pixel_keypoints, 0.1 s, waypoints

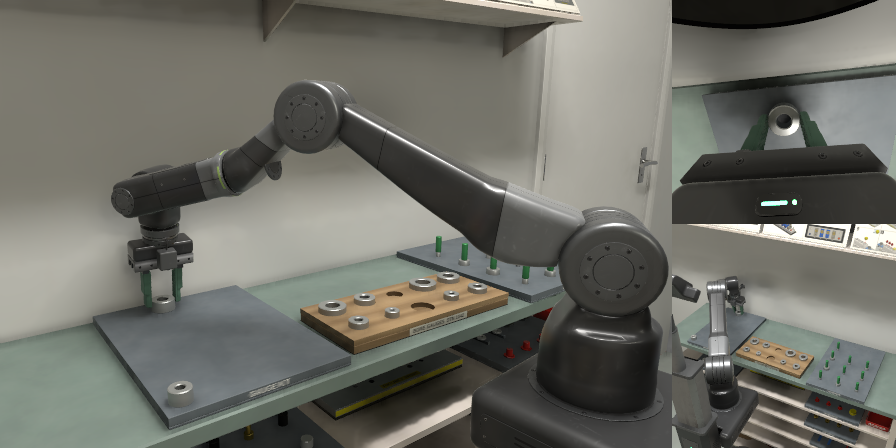R -340 143 1055, -8 94 33, 82 -13 56, 45. Base. Camera 420, 0 -97 -23

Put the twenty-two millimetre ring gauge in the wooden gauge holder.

R326510495315600499342591493 B500501500
